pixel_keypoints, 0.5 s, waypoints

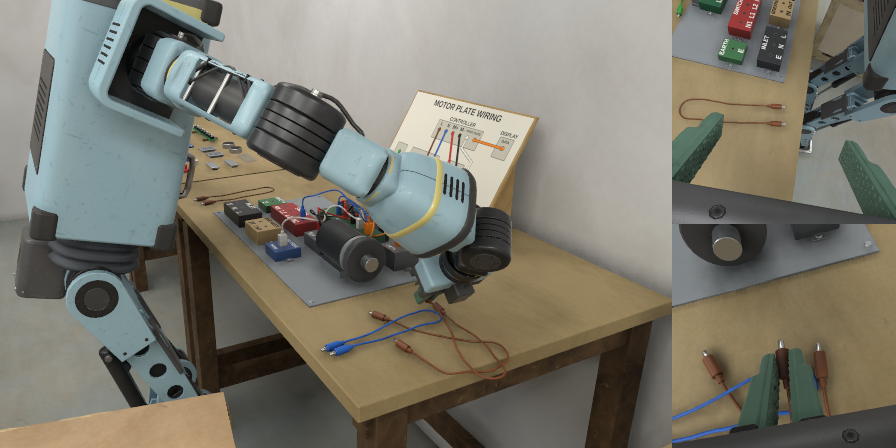R 150 119 1039, -28 46 84, 90 -17 39, 10. L -397 -329 1632, 32 89 -33, -88 16 -44, 99. Base. Camera 518, 0 -94 -35

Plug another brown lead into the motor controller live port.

R632466488601534485610529482 L338258500 B500500500
